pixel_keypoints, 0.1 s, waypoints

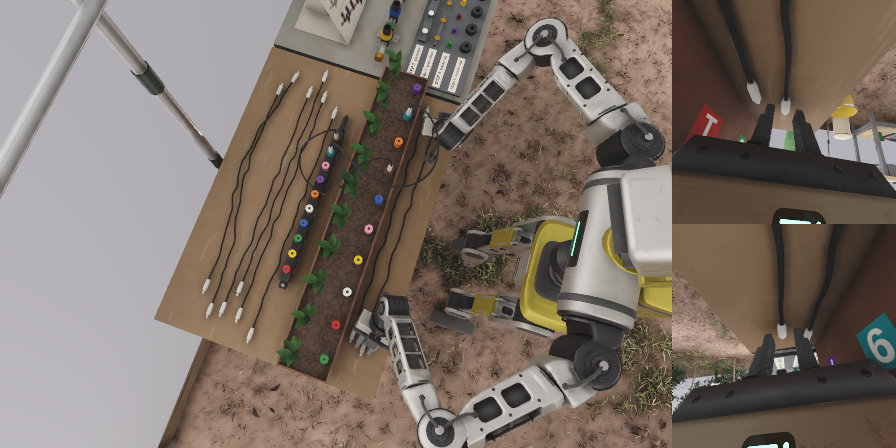R 313 -311 1195, 10 -39 92, -99 -16 4, 27. L 78 336 1063, -29 65 70, 87 49 -10, 27. Base. Camera 1135, 0 -20 -98

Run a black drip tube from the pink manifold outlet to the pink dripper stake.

R605360507606352507591349507 L543650508535686507520674507 B500500500
